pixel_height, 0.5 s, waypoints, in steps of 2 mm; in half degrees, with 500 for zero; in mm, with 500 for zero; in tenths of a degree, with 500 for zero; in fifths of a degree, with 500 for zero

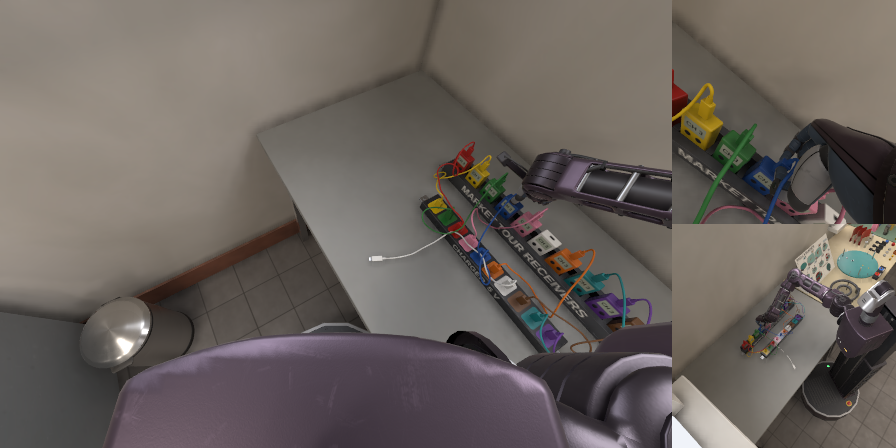R 425 531 335, -3 100 5, 87 0 49, 0, tips 14 29 90, 16 45 92, 6 38 53, -9 35 47, -18 35 43. Base. Head 0 63. Camera 1431, 0 89 45, 100 0 0

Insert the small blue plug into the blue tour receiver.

R517199449500500500501t500498500i499506499m500499505r500499504l501498504 B500500500 E501500
